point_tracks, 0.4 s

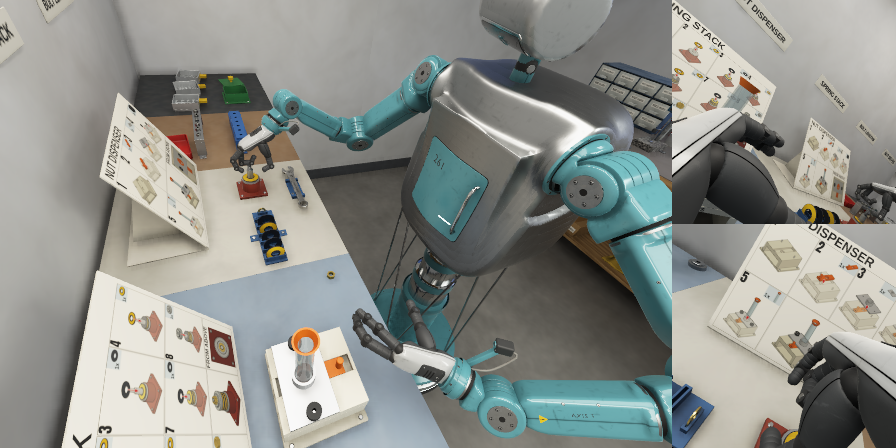R -248 -154 899, -9 86 50, -93 10 -35, 33, tips 15 14 109, 15 80 110, 6 43 74. L 94 160 552, -40 -62 68, 88 -4 47, 96, tips 15 12 123, 21 -106 124, 4 -106 125. Base. Camera 641, 10 -72 -69
0: (250.4, 131.1, 0.839)
1: (261.4, 171.3, 0.908)
2: (243.4, 172.1, 0.889)
3: (0.015, 0.014, 0.109)
4: (0.015, 0.080, 0.110)
5: (0.006, 0.043, 0.074)
10: (425.0, 372.4, 0.471)
11: (409.9, 304.6, 0.580)
12: (359.6, 316.0, 0.525)
13: (0.015, 0.012, 0.123)
14: (0.021, -0.106, 0.124)
15: (0.004, -0.106, 0.125)
base: (0.000, 0.000, 0.000)

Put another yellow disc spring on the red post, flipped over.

0: (257.5, 146.1, 0.790)
1: (264.7, 180.9, 0.884)
2: (246.3, 181.2, 0.865)
3: (0.015, 0.014, 0.108)
4: (0.015, 0.080, 0.109)
5: (0.006, 0.044, 0.074)
10: (425.1, 372.4, 0.471)
11: (409.9, 304.5, 0.580)
12: (359.6, 316.0, 0.524)
